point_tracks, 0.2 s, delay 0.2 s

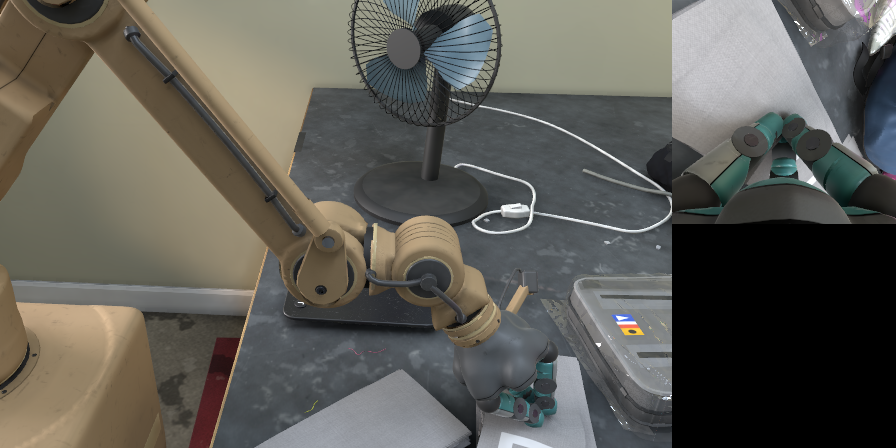R 219 198 717, 59 75 31, 24 21 -95, 1, tips 0 -12 120, 8 5 119, -10 6 120. Camera 583, 1 -86 -51
0: (476.5, 327.0, 0.680)
1: (528.5, 398.3, 0.727)
2: (538.5, 407.3, 0.707)
3: (0.000, -0.012, 0.120)
4: (0.008, 0.005, 0.119)
5: (-0.010, 0.006, 0.120)

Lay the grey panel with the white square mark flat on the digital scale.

0: (477.6, 326.2, 0.680)
1: (526.7, 395.5, 0.732)
2: (542.0, 409.2, 0.702)
3: (0.000, 0.012, 0.100)
4: (-0.014, -0.008, 0.096)
5: (0.014, -0.008, 0.096)
